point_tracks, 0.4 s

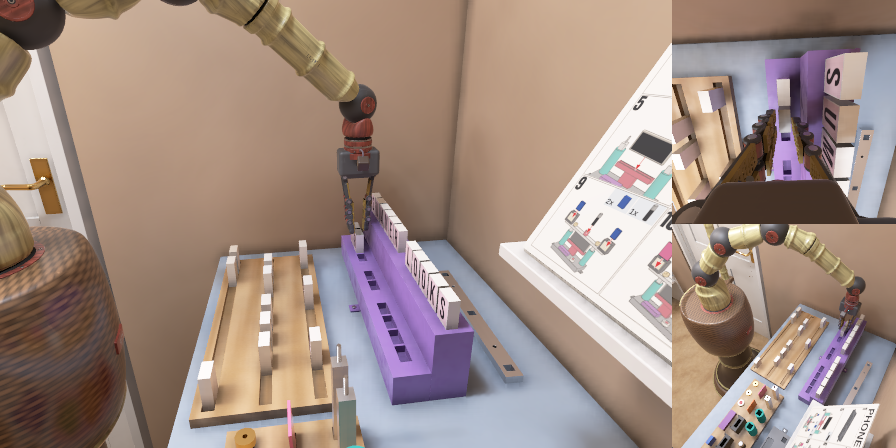R 53 -4 999, 2 93 38, 99 -7 11, 22. Base. Camera 1303, -2 -93 -38
0: (357.0, 173.2, 0.953)
1: (348.5, 221.9, 0.996)
2: (365.6, 220.7, 1.001)
base: (0.000, 0.000, 0.000)

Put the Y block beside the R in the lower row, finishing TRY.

0: (333.6, 160.5, 0.940)
1: (324.0, 210.5, 0.982)
2: (345.3, 209.1, 0.988)
